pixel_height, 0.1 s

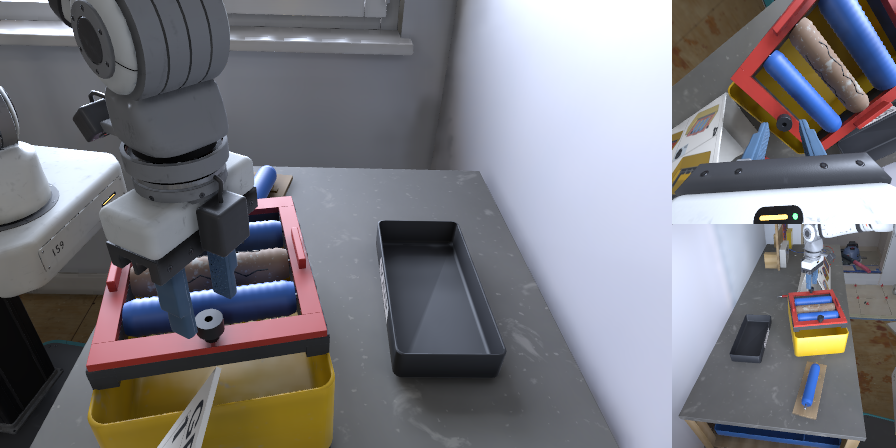R -105 295 296, 0 100 1, 46 -1 89, 42. Camera 482, 1 58 82, 100 -3 0

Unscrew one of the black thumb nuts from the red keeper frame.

R207315170500500500500
